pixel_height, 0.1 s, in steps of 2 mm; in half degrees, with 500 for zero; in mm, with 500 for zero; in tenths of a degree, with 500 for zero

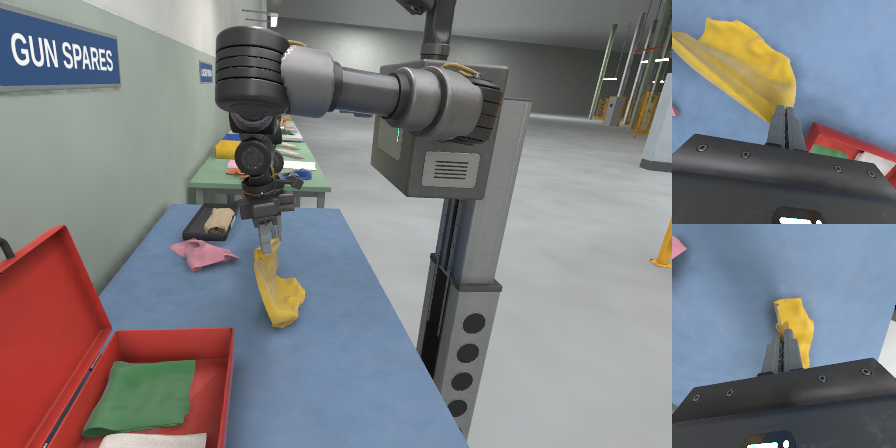R -136 410 1084, 13 99 -7, 98 -12 13, 4. L -129 346 844, 11 99 10, 31 7 -95, 2. Base. Camera 1351, 2 32 95, 100 -7 0

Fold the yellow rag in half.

R269242461500500501496 L254255491500500501498
